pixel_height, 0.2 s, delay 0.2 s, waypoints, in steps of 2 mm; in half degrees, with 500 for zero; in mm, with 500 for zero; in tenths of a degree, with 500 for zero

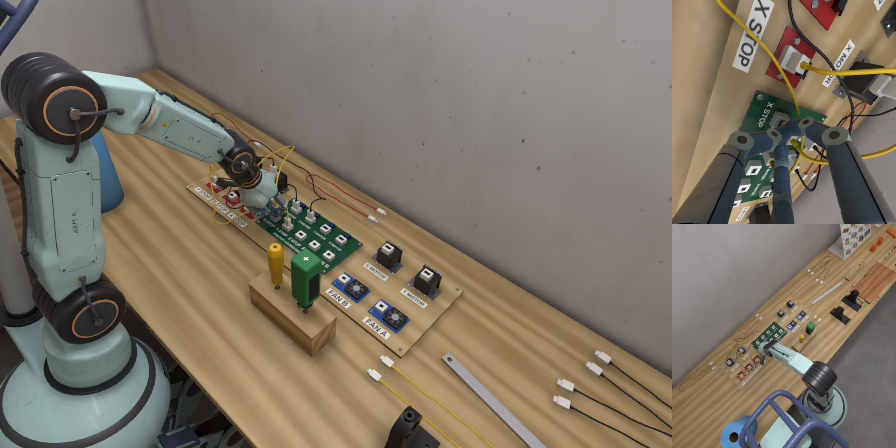R -131 763 855, 24 91 34, 65 -41 64, 3, tips 0 -2 144, 12 3 145, -13 3 145. Base. Camera 1679, 3 69 73, 100 -4 0

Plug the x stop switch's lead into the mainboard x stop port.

R271209457500500499499t500511493i480492488m520492488 B500500500
